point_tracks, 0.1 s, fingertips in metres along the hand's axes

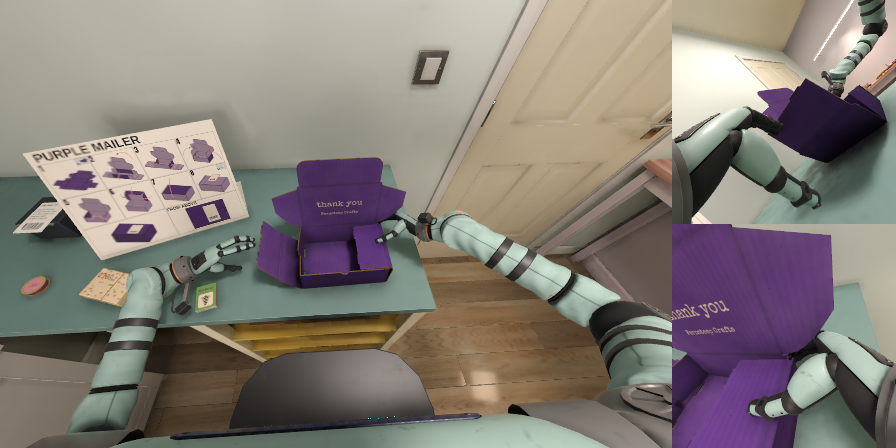R 116 21 629, -85 44 30, -4 -63 78, 66, tips 20 0 104, 18 78 105, 3 79 105. L -237 83 579, 71 5 71, -52 72 47, 81, tips 13 10 103, 18 -88 105, 4 -90 105. Base. Head -3 49. Camera 581, 0 -61 -79
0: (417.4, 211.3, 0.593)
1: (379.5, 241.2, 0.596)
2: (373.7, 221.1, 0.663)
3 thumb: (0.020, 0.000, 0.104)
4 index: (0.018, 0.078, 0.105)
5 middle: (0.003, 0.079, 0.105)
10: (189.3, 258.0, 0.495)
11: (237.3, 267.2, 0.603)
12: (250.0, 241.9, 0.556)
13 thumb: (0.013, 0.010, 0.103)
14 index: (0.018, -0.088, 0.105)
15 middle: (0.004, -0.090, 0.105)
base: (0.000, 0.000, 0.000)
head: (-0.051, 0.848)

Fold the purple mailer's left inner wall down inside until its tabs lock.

0: (416.4, 214.2, 0.596)
1: (378.5, 242.4, 0.609)
2: (373.8, 225.1, 0.662)
3 thumb: (-0.012, 0.006, 0.100)
4 index: (0.018, 0.079, 0.105)
5 middle: (0.003, 0.078, 0.105)
10: (189.6, 257.9, 0.494)
11: (237.5, 267.1, 0.603)
12: (250.3, 241.8, 0.556)
14 index: (0.018, -0.089, 0.104)
